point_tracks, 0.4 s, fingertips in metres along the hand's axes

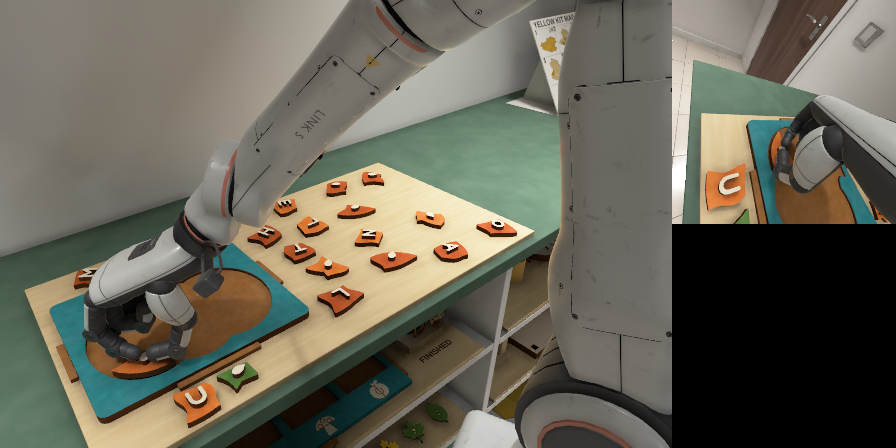R -253 177 662, -7 86 51, -100 -7 -1, 0, tips 24 51 155, 26 78 157, 9 63 94, -14 59 84, -30 58 76. Base. Camera 1313, -3 -86 -50
0: (131.7, 284.2, 0.601)
1: (151.6, 357.0, 0.662)
2: (136.4, 355.9, 0.662)
3 thumb: (0.024, 0.051, 0.155)
4 index: (0.026, 0.078, 0.157)
5 middle: (0.009, 0.063, 0.094)
6 ring: (-0.014, 0.059, 0.084)
7 little: (-0.030, 0.058, 0.076)
base: (0.000, 0.000, 0.000)

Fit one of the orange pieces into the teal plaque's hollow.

0: (132.4, 287.7, 0.601)
1: (152.2, 360.2, 0.662)
2: (137.0, 359.1, 0.662)
3 thumb: (0.024, 0.055, 0.153)
4 index: (0.026, 0.075, 0.155)
